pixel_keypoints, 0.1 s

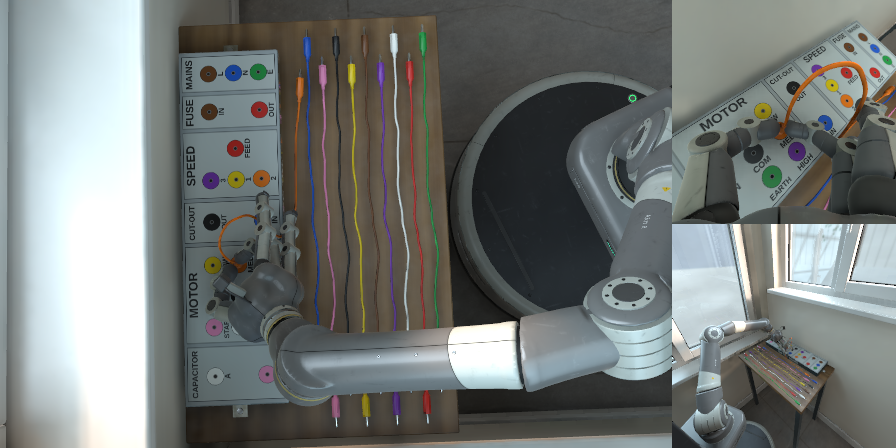R -154 56 1310, -44 -45 78, 65 -76 -7, 5, tips 0 -17 158, 30 101 174, 0 11 160, -30 104 173. Base. Camera 1373, -1 -12 -99

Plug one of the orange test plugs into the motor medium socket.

R428612501396558500404543501t500503497i500515490m500499497r500515489 B500500500
